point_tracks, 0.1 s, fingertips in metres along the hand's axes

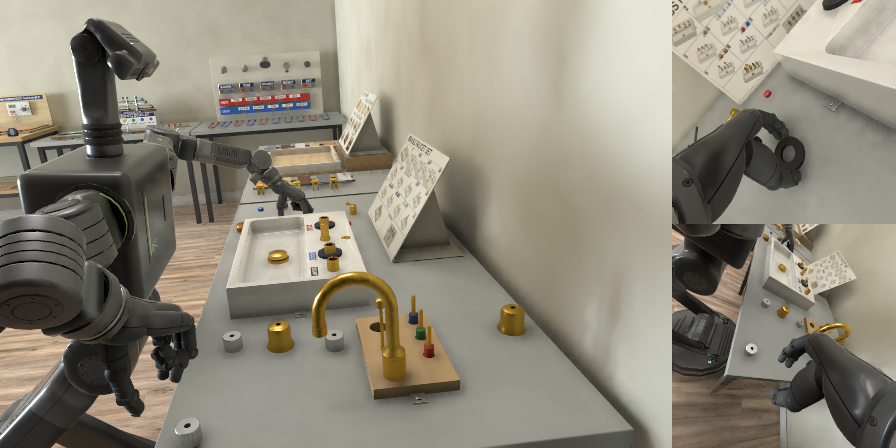R -207 184 545, 7 94 34, 30 -34 89, 42, tips 15 18 124, 24 76 125, 6 76 125, -10 40 66, -22 39 60. L -136 -9 1579, 7 94 33, -98 1 18, 58, tips 15 -10 125, 24 -83 126, 6 -84 126, -10 -40 66, -22 -39 59. Base. Camera 519, -6 -94 -33
0: (129.4, 291.2, 0.504)
1: (133.5, 404.1, 0.517)
2: (168.6, 368.5, 0.572)
3 thumb: (0.015, 0.018, 0.124)
4 index: (0.024, 0.076, 0.125)
5 middle: (0.006, 0.076, 0.125)
6 ring: (-0.010, 0.040, 0.066)
7 little: (-0.022, 0.039, 0.060)
10: (290.1, 184.8, 1.539)
11: (282.2, 220.3, 1.586)
12: (305.3, 220.1, 1.572)
13 thumb: (0.015, -0.010, 0.125)
14 index: (0.024, -0.083, 0.126)
15 middle: (0.006, -0.084, 0.126)
16 ring: (-0.010, -0.040, 0.066)
17 little: (-0.022, -0.039, 0.059)
base: (0.000, 0.000, 0.000)

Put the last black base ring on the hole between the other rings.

0: (129.3, 290.8, 0.504)
1: (133.5, 403.6, 0.517)
2: (168.5, 368.2, 0.572)
3 thumb: (0.015, 0.019, 0.124)
4 index: (0.023, 0.075, 0.125)
7 little: (-0.021, 0.039, 0.060)
10: (290.0, 185.5, 1.540)
11: (283.0, 220.8, 1.586)
12: (303.9, 220.8, 1.573)
13 thumb: (0.015, -0.014, 0.125)
14 index: (0.024, -0.078, 0.126)
15 middle: (0.006, -0.079, 0.125)
17 little: (-0.021, -0.039, 0.059)
